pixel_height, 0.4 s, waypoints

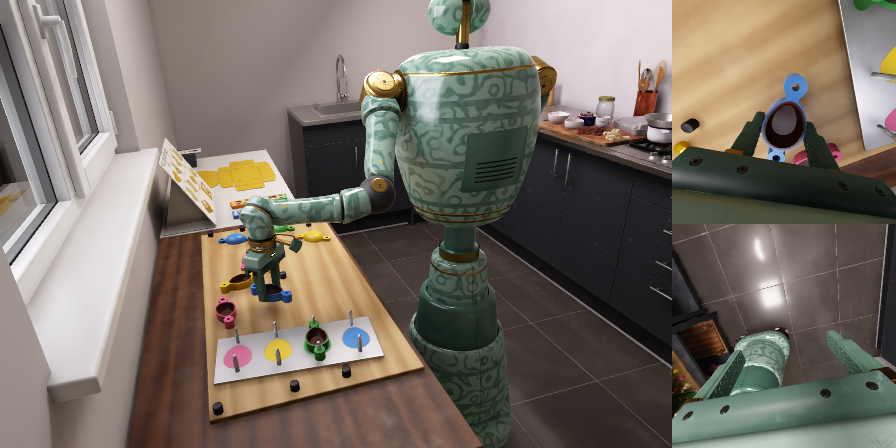R 502 591 1857, 0 100 0, 96 0 27, 110. L -208 629 1030, 0 100 -1, -44 -1 -90, 52. Base. Camera 695, -3 40 91, 100 6 0

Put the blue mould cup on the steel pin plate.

R468163104500500500500 L287285100500434501496 B500500500
